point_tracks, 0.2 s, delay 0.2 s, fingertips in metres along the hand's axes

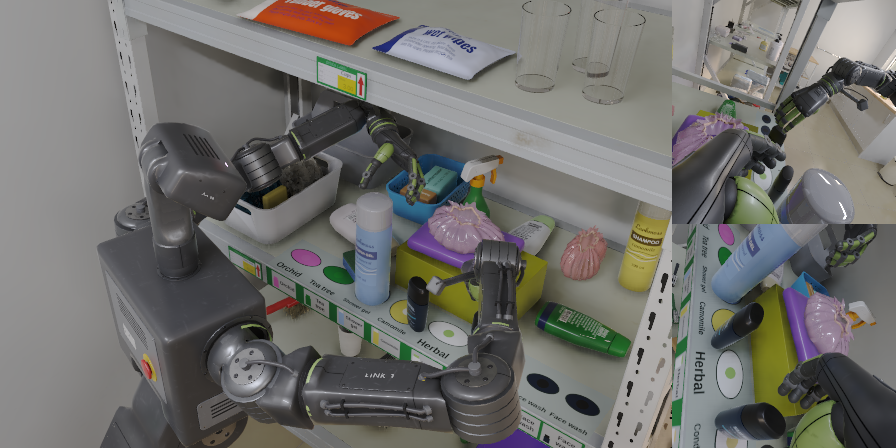R 272 151 1370, 26 75 60, -18 -57 80, 53, tips 15 13 124, 21 81 125, 4 81 125, -12 81 122, -28 83 109. L 105 -72 1511, -37 87 -34, -90 -25 35, 85, tips 15 3 125, 21 -97 126, 4 -97 126, -13 -96 122, -28 -96 107. Base. Camera 1065, -1 -81 -58
0: (472.0, 257.5, 1.298)
1: (488.8, 317.9, 1.341)
2: (475.3, 291.8, 1.399)
3 thumb: (0.015, 0.013, 0.124)
4 index: (0.021, 0.081, 0.125)
5 middle: (0.004, 0.081, 0.125)
6 ring: (-0.012, 0.081, 0.122)
7 little: (-0.028, 0.083, 0.109)
10: (405.8, 139.2, 1.552)
11: (362.6, 182.0, 1.529)
12: (410.3, 193.8, 1.493)
13 thumb: (0.015, 0.003, 0.125)
14 index: (0.021, -0.097, 0.126)
15 middle: (0.004, -0.097, 0.126)
16 ring: (-0.013, -0.096, 0.122)
17 little: (-0.028, -0.096, 0.107)
base: (0.000, 0.000, 0.000)

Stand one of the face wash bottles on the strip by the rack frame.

0: (471.7, 257.2, 1.298)
1: (488.6, 317.5, 1.341)
2: (475.0, 291.5, 1.400)
10: (404.9, 139.0, 1.553)
11: (361.8, 181.8, 1.530)
12: (409.4, 193.5, 1.494)
14 index: (0.021, -0.096, 0.126)
15 middle: (0.004, -0.096, 0.126)
17 little: (-0.028, -0.097, 0.106)
